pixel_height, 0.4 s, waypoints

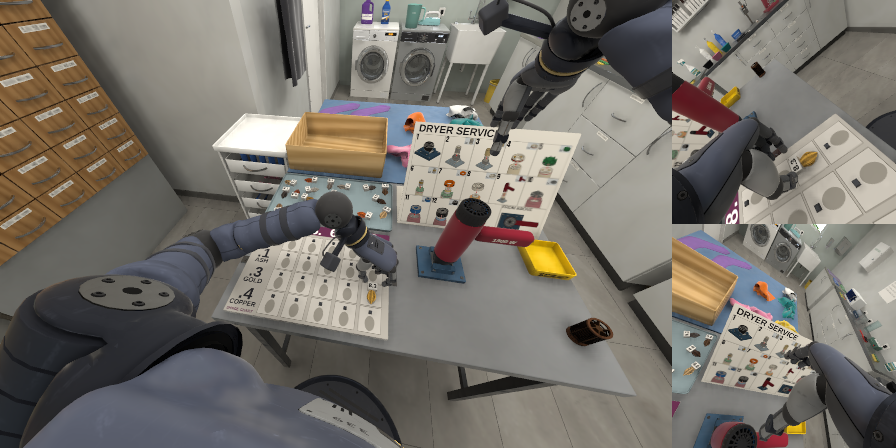R 306 207 407, 0 100 0, 46 0 89, 96, tips 15 -12 123, 21 106 124, 4 106 125, -13 107 122, -28 104 102. L 95 500 255, 1 100 -5, -97 2 24, 19, tips 15 -23 124, 15 -70 125, 7 -44 71, -10 -41 62, -21 -40 56. Base. Head 27 49. Camera 548, 0 75 66, 100 0 0

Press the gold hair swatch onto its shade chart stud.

R497133341 L382282046504490494499t500500500i500500500m500500502r500500502l500500502 B500500500 E500500
